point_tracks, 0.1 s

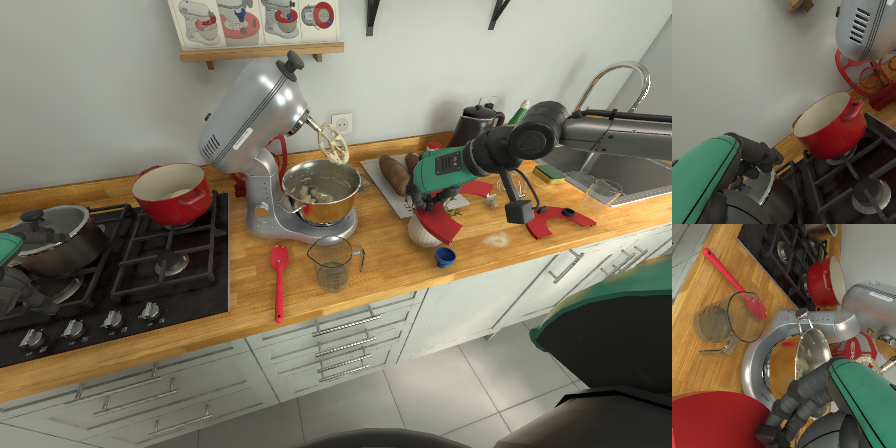R 183 -47 532, 17 31 94, -98 -4 20, 6, tips 14 33 124, 24 55 125, 5 55 125, -10 43 56, -22 42 51. L -454 76 428, -11 37 92, 24 91 -34, 96, tips 15 12 123, 21 -106 124, 4 -106 125, -13 -107 122, -28 -104 102. Base. Head -21 43. Camera 1514, 0 -73 -69
0: (438.0, 169.5, 0.419)
1: (433.7, 199.5, 0.529)
2: (419.9, 199.2, 0.534)
3: (0.014, 0.033, 0.124)
4: (0.024, 0.055, 0.125)
5: (0.005, 0.055, 0.125)
6: (-0.010, 0.043, 0.056)
7: (-0.022, 0.042, 0.051)
10: (-34.8, 249.1, 0.317)
11: (48.4, 306.7, 0.408)
12: (57.0, 236.6, 0.447)
13: (0.015, 0.012, 0.123)
14: (0.021, -0.106, 0.124)
15: (0.004, -0.106, 0.125)
16: (-0.013, -0.107, 0.122)
17: (-0.028, -0.104, 0.102)
base: (0.000, 0.000, 0.000)
head: (-0.358, 0.758)

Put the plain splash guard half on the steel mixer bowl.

0: (405.2, 176.3, 0.414)
1: (401.1, 203.3, 0.527)
2: (390.9, 204.0, 0.529)
3: (0.016, 0.059, 0.114)
4: (0.021, 0.042, 0.119)
5: (0.005, 0.041, 0.117)
6: (-0.011, 0.044, 0.055)
7: (-0.021, 0.042, 0.051)
10: (-34.5, 249.0, 0.317)
11: (48.7, 306.6, 0.408)
12: (57.2, 236.6, 0.448)
base: (0.000, 0.000, 0.001)
